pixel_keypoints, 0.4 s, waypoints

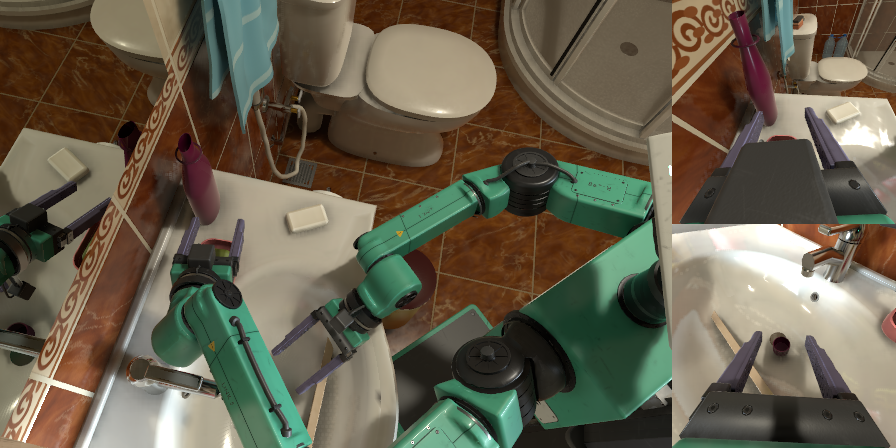R -74 239 849, -72 65 25, -57 -76 32, 64. L -191 4 824, -2 -58 81, 100 4 5, 61. Camera 876, 6 -42 -91

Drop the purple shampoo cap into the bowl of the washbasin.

R531613439490716441461649442 L367575500
